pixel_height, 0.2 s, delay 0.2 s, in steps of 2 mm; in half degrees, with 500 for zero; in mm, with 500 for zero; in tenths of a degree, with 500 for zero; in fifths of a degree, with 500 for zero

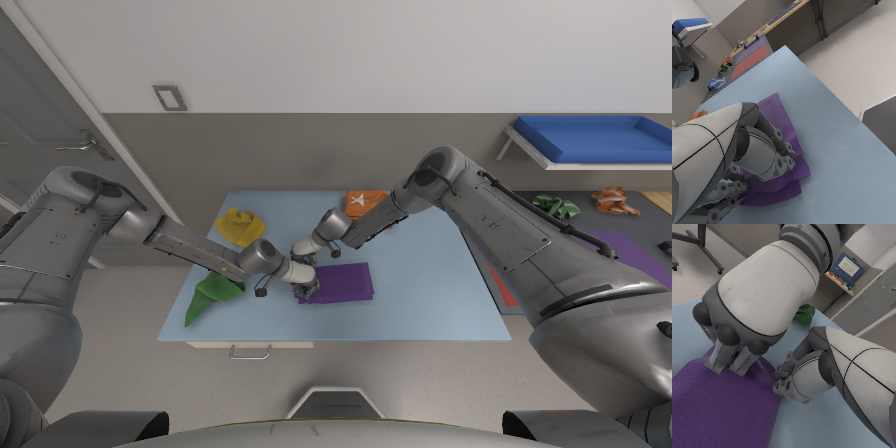R -107 704 416, 1 100 -5, -100 0 -9, 1, tips 17 39 135, 25 56 136, 7 57 136, -11 51 131. L -96 706 320, 0 100 -5, -99 -1 -11, 0, tips 17 -41 134, 25 -48 134, 6 -56 137, -11 -52 132. Base. Head 0 48. Camera 1499, 0 75 67, 100 0 0

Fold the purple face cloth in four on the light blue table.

R305267397500500500513t499491499i500513501m500514500r500519500 L306293396500500500515t498510500i501480502m501483500r500484500 B500500500
